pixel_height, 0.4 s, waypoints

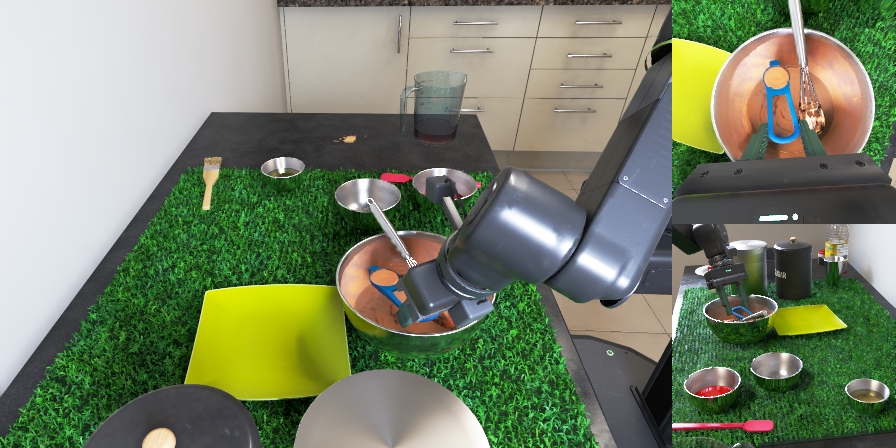R 99 429 433, -21 87 44, 90 0 43, 43. Camera 509, -1 57 82, 100 2 0

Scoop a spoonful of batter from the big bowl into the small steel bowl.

R423302089500500501495
